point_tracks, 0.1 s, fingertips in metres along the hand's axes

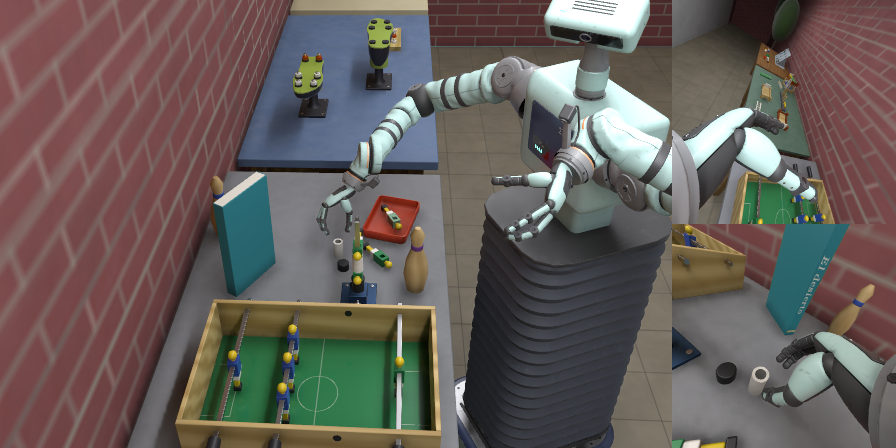R 2 13 1831, 7 97 22, -99 9 -6, 39, tips 12 13 105, 20 65 106, 6 65 106. L 261 -28 1102, -95 23 19, -7 -80 59, 81, tips 13 10 103, 18 -89 104, 3 -89 105. Base. Camera 1185, -3 -80 -60
0: (332.6, 182.2, 1.804)
1: (347.3, 227.2, 1.833)
2: (324.6, 229.2, 1.829)
3 thumb: (0.012, 0.013, 0.105)
4 index: (0.020, 0.065, 0.106)
5 middle: (0.006, 0.065, 0.106)
10: (582.5, 186.1, 1.079)
11: (496.6, 179.7, 1.132)
12: (510.4, 231.0, 1.072)
13 thumb: (0.013, 0.010, 0.103)
14 index: (0.018, -0.089, 0.104)
15 middle: (0.003, -0.089, 0.105)
base: (0.000, 0.000, 0.000)

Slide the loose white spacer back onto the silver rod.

0: (333.2, 189.9, 1.804)
1: (348.0, 234.7, 1.832)
2: (325.1, 236.8, 1.829)
3 thumb: (0.013, 0.013, 0.105)
4 index: (0.020, 0.064, 0.106)
5 middle: (0.006, 0.064, 0.106)
10: (582.4, 186.3, 1.079)
11: (496.5, 179.9, 1.132)
12: (510.3, 231.2, 1.072)
